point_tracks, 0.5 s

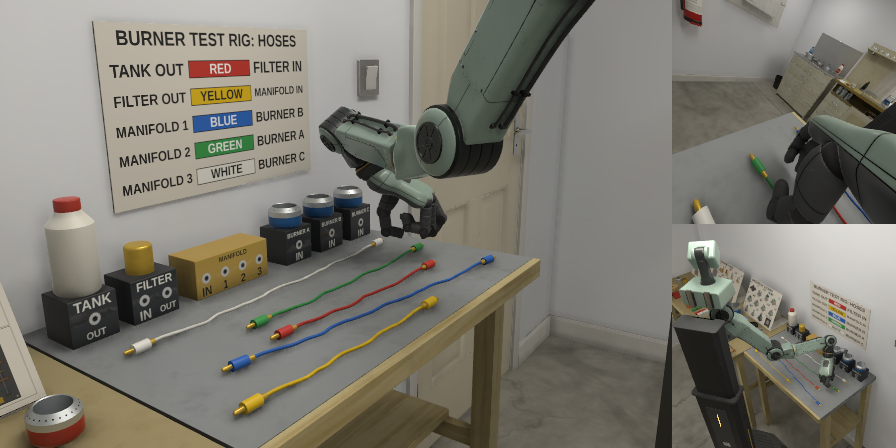R 151 31 1242, 7 92 39, 98 2 -22, 17, tips 22 31 129, 23 81 131, 8 53 90, -13 48 80. Base. Camera 383, -2 -97 -25
0: (409.3, 181.6, 1.195)
1: (401.5, 238.2, 1.246)
2: (419.8, 238.6, 1.238)
3: (0.022, 0.031, 0.129)
4: (0.023, 0.081, 0.131)
5: (0.008, 0.053, 0.090)
6: (-0.013, 0.048, 0.080)
base: (0.000, 0.000, 0.000)

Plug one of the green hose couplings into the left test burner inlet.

0: (411.7, 185.3, 1.212)
1: (404.7, 240.6, 1.264)
2: (422.5, 241.4, 1.254)
